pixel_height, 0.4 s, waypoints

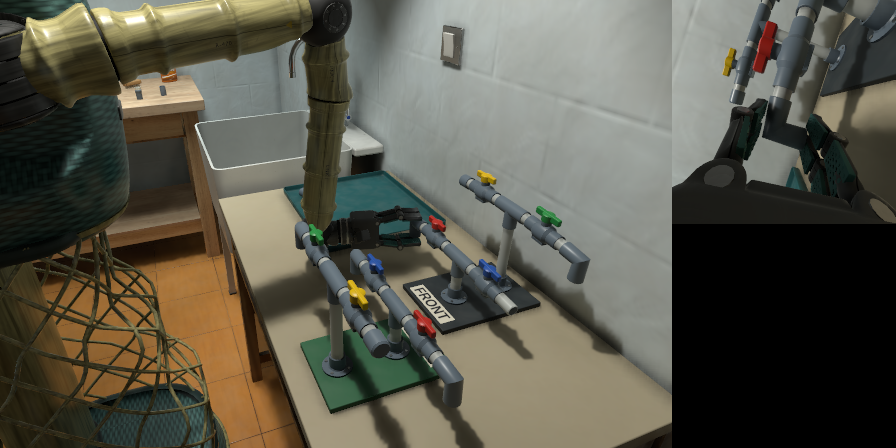R 170 556 991, 100 -2 5, 2 100 -3, 53. Base. Camera 653, -1 48 88, 100 2 0

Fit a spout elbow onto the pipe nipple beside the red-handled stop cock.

R412228091495500499535 B500500500
